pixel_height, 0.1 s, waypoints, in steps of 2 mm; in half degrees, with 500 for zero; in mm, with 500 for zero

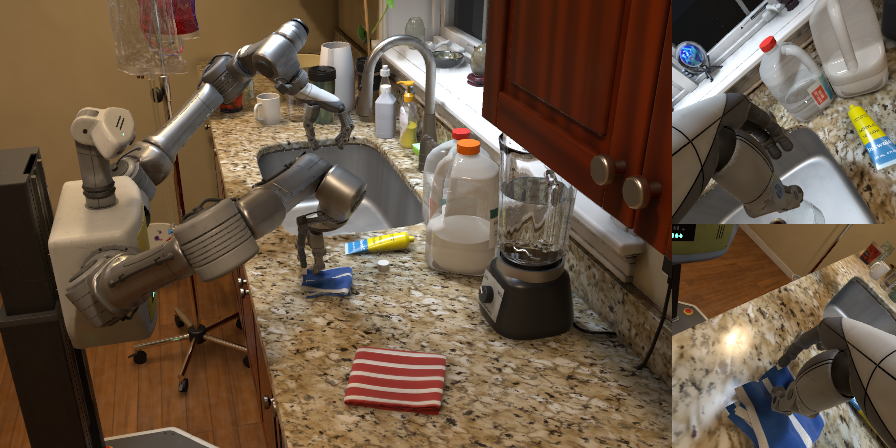R -62 771 1354, 2 100 -4, -46 5 88, 59, tips 18 47 131, 25 92 135, 5 154 121, -16 146 115. L -35 597 1632, 2 100 0, -99 2 -16, 40, tips 14 -23 134, 25 -79 135, 6 -79 135, -11 -79 131. Camera 1730, -1 44 90, 100 3 0

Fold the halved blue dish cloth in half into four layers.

R315277468505500503501t500501500i500500500m500499500r500500500 L327142566501501500501t500500499i499499500m501500500r500501500
